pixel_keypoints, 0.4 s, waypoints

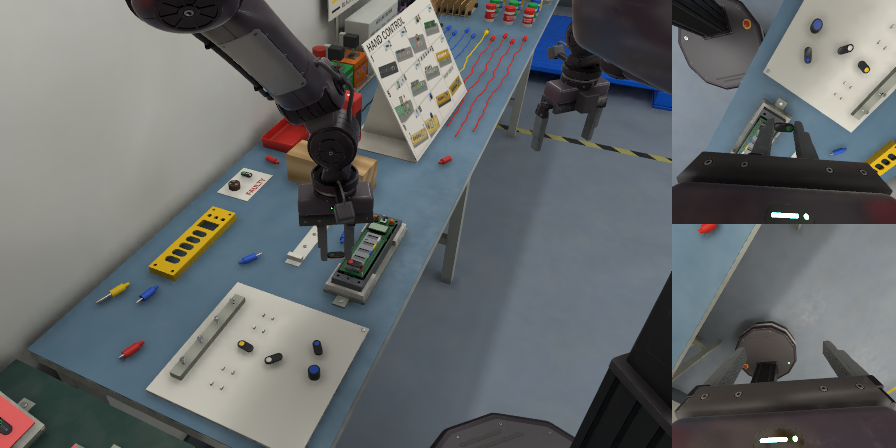R 451 -170 1092, 1 78 63, 94 -21 25, 110. L 0 44 887, 1 78 63, -100 5 -4, 28. Base. Camera 1493, -1 -78 -63

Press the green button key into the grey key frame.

R740287500696380500750363500 L517430552510516551523519543
